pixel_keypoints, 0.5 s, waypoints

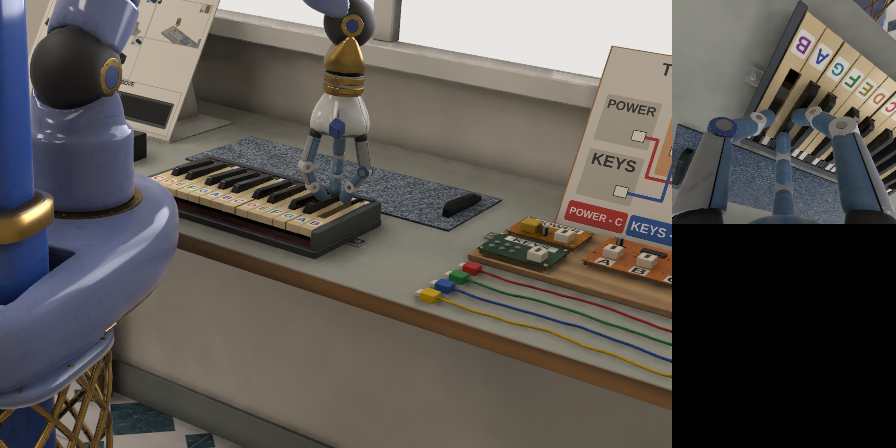R -3 -50 1676, -9 95 30, -83 -24 50, 24, tips 0 -20 147, 18 9 145, -17 9 145. Base. Camera 611, 5 -93 -35

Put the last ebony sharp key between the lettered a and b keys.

R517310502524433501497422503t500499500i500503502m498502501 B500500500
